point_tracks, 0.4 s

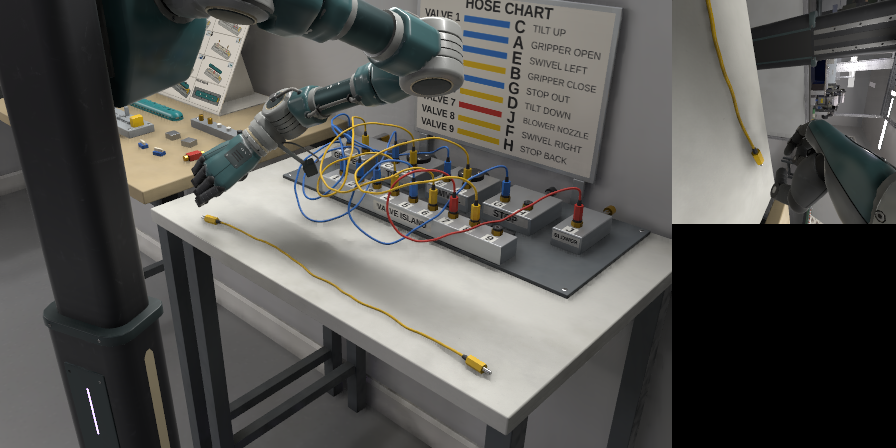R -242 -47 1292, -58 50 64, -49 42 -77, 10, tips 17 29 106, 17 65 108, 6 43 74, -10 40 66, -22 39 60. Base. Camera 600, -2 -89 -46
0: (237.7, 162.6, 1.214)
1: (211.3, 194.8, 1.303)
2: (201.3, 201.0, 1.280)
3: (0.017, 0.029, 0.106)
4: (0.017, 0.065, 0.108)
5: (0.006, 0.043, 0.074)
6: (-0.010, 0.040, 0.066)
7: (-0.022, 0.039, 0.060)
base: (0.000, 0.000, 0.000)

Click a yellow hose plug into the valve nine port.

0: (239.3, 178.7, 1.226)
1: (214.2, 208.8, 1.317)
2: (203.8, 215.2, 1.294)
